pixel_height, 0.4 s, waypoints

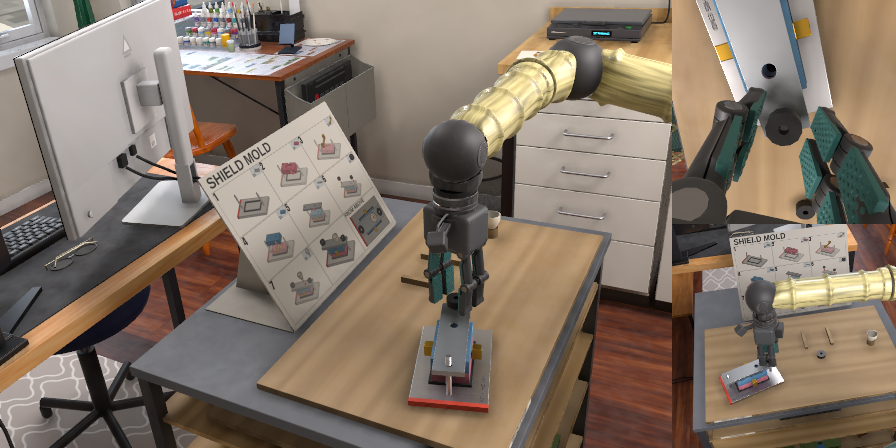R 132 592 898, 0 100 0, -70 0 71, 42. Camera 698, -4 46 89, 100 9 0

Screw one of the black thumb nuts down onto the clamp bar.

R456292105500528500458
